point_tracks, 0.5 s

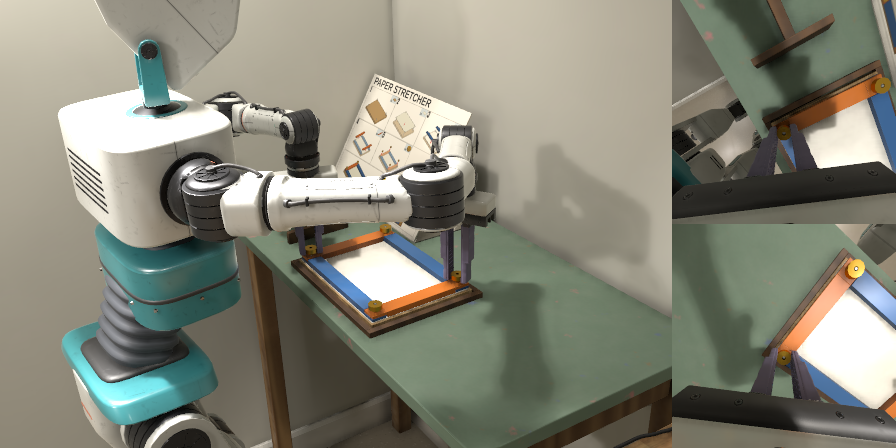R 228 93 1452, 7 90 43, -84 -18 51, 24. L -52 47 1592, 7 90 43, 98 -13 12, 24. Base. Camera 771, -7 -90 -43
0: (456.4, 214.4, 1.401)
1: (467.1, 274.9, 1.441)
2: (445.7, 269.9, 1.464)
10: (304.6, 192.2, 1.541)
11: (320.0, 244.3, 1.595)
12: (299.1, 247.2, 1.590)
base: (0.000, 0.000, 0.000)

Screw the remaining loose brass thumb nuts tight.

0: (457.0, 214.5, 1.401)
1: (464.7, 275.7, 1.439)
2: (449.1, 269.4, 1.465)
10: (304.6, 192.7, 1.541)
11: (318.7, 246.0, 1.590)
12: (300.5, 246.4, 1.595)
